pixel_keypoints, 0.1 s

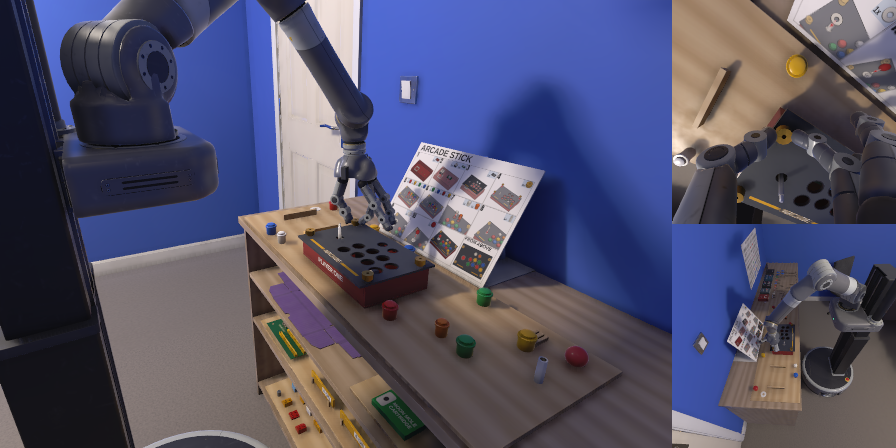R 54 -19 1101, 4 94 35, 87 14 -46, 18, tips 0 -22 176, 30 95 176, 0 20 177, -30 107 171. Base. Camera 477, 1 -93 -36

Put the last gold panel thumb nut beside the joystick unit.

R518424502516488499521490499t500508497i500500500m500489496r500500500
